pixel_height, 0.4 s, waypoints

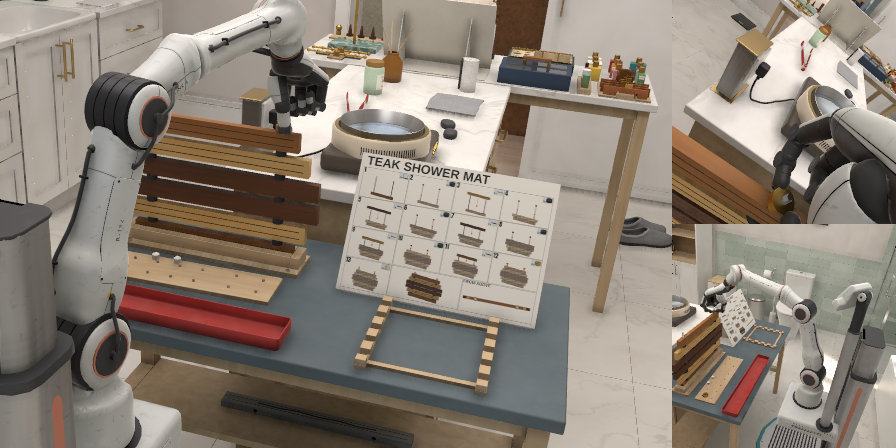R -65 545 1668, 1 100 -1, 26 0 96, 4, tips 12 48 155, 36 82 156, 9 64 98, -14 59 88, -31 58 79. Base. Camera 856, 3 41 91, 100 -7 0

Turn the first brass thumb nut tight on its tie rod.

R285132311500500500496t513505497i491496497m500500500r500500499l500500500 B500500500
